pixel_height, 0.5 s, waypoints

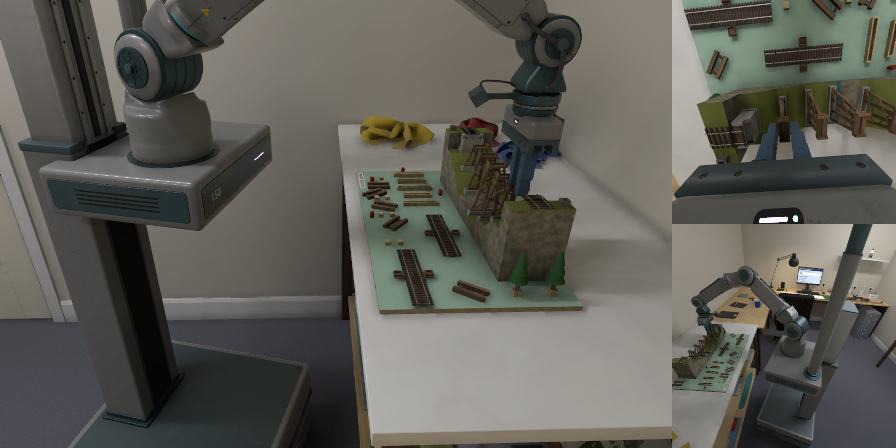R 302 308 715, 0 100 0, -3 0 100, 18. Base. Camera 440, 0 47 88, 100 0 0

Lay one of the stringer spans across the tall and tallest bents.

R519179140500500500514 B500500500
